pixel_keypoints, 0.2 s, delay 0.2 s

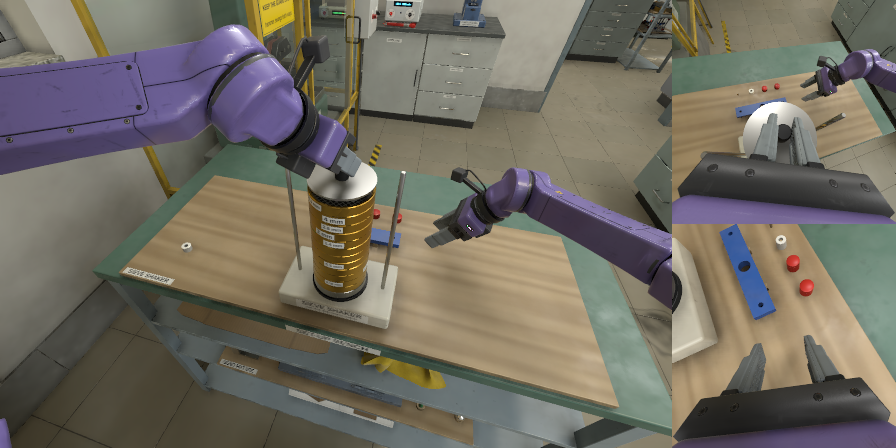R 238 21 720, -49 39 78, 51 -60 62, 55. L 12 -92 452, 46 14 88, 76 45 -47, 21. Base. Camera 1434, 0 -72 -69

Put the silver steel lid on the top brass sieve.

R642480500 L462372523511421529502413507 B500500500
